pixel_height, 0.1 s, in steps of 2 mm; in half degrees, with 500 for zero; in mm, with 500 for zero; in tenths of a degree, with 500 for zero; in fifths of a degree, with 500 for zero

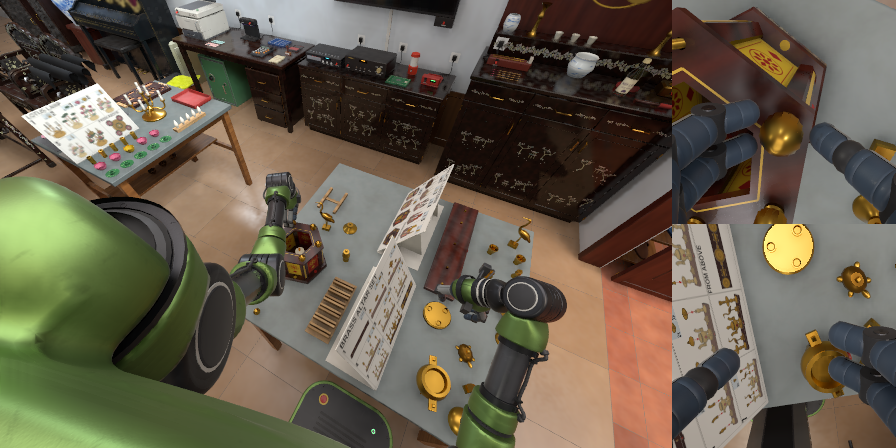R 315 674 244, 10 99 14, 84 0 -55, 53, tips 0 -36 145, 12 35 146, -12 34 146. L -177 836 650, -3 98 -18, 20 19 96, 30, tips 0 24 145, 12 -23 146, -12 -23 147. Base. Head 28 53. Camera 1820, 0 80 60, 100 0 0

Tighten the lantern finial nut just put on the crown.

R455304573500500500501i500500500m500500500 L292220492500500500499t500500500i500500500m500500500 B500500500 E500500
